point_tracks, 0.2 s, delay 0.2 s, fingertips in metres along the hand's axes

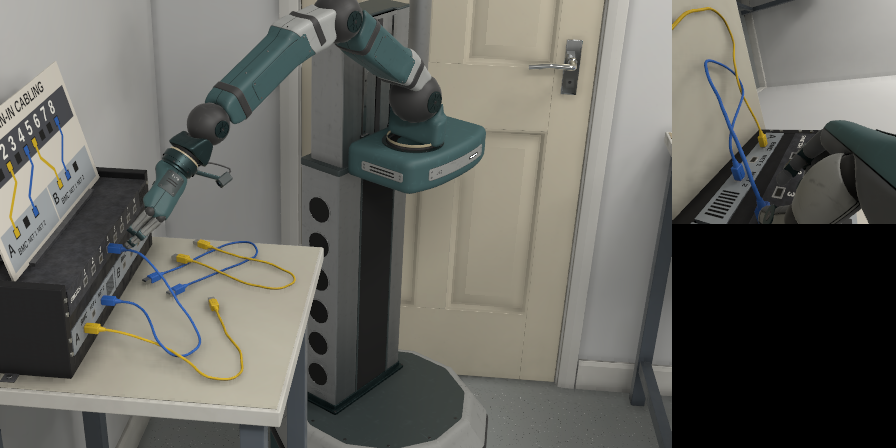R -351 23 1756, -63 68 36, -6 42 -90, 14, tips 14 27 124, 15 68 125, 7 44 72. Base. Camera 949, 1 -90 -44
0: (172.9, 188.2, 1.712)
1: (135.4, 232.0, 1.771)
2: (130.7, 240.6, 1.740)
3 thumb: (0.014, 0.027, 0.124)
4 index: (0.015, 0.068, 0.125)
5 middle: (0.007, 0.044, 0.072)
base: (0.000, 0.000, 0.000)

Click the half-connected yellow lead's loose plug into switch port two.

0: (190.7, 169.7, 1.701)
1: (171.6, 222.6, 1.771)
2: (164.4, 230.0, 1.742)
3 thumb: (0.015, 0.027, 0.124)
4 index: (0.015, 0.066, 0.125)
5 middle: (0.007, 0.044, 0.074)
base: (0.000, 0.000, 0.002)
